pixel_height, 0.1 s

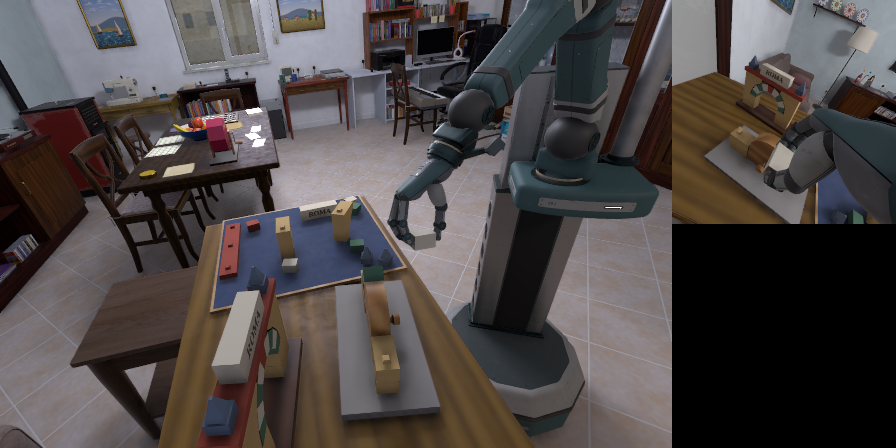R 126 349 494, 5 94 -35, -99 0 -15, 35, tips 15 20 124, 21 69 125, 4 71 125. Base. Camera 589, -5 53 85, 100 9 0

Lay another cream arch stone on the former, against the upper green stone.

R400240237496507500485t501515497i500489497m500496499 B500500500
